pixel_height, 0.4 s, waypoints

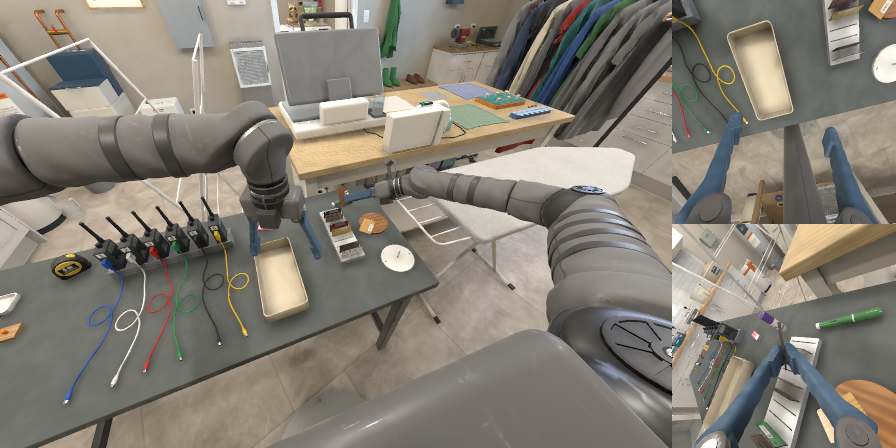R 46 513 617, -84 47 26, 52 55 66, 0. L -109 395 300, 0 100 0, 100 0 -6, 124. Camera 628, 0 72 69, 100 0 0

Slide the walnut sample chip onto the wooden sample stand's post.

R352200112488531524500 L285249232500500500500
